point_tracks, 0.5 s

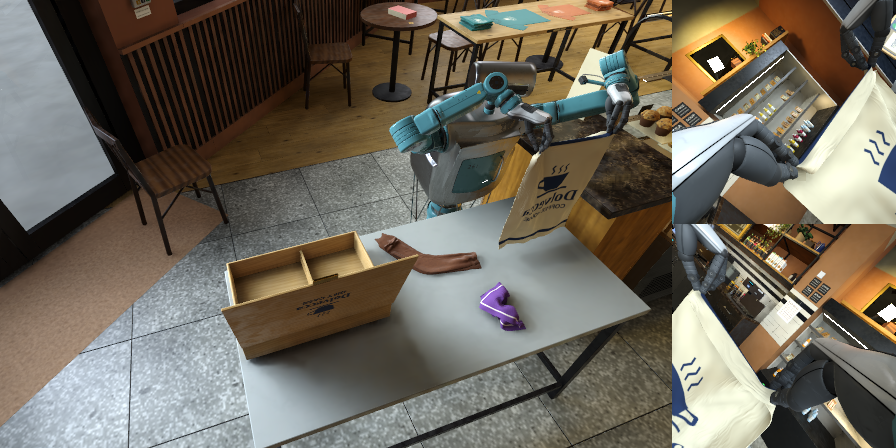R 606 -231 1183, 33 86 39, 61 12 -78, 0, tips 13 37 125, 23 49 125, 5 54 126. L 856 -295 1241, -3 95 31, 10 -30 95, 0, tips 14 -38 125, 23 -48 125, 5 -50 126. Base. Camera 1162, -2 -71 -70
0: (534.2, 105.2, 1.136)
1: (536.4, 144.8, 1.191)
2: (543.2, 144.6, 1.176)
3: (0.013, 0.037, 0.125)
4: (0.023, 0.049, 0.125)
5: (0.005, 0.054, 0.126)
10: (620.9, 87.0, 1.204)
11: (609.3, 127.6, 1.250)
12: (612.8, 128.1, 1.232)
13: (0.014, -0.038, 0.125)
14: (0.023, -0.048, 0.125)
15: (0.005, -0.050, 0.126)
base: (0.000, 0.000, 0.000)

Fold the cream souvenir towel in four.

0: (534.2, 105.2, 1.136)
1: (536.3, 144.8, 1.191)
2: (543.2, 144.6, 1.175)
3: (0.017, 0.063, 0.116)
4: (0.020, 0.036, 0.119)
5: (0.005, 0.044, 0.122)
10: (620.9, 87.0, 1.204)
11: (609.3, 127.6, 1.251)
12: (612.9, 128.1, 1.231)
13: (0.017, -0.061, 0.117)
14: (0.019, -0.034, 0.119)
15: (0.005, -0.043, 0.122)
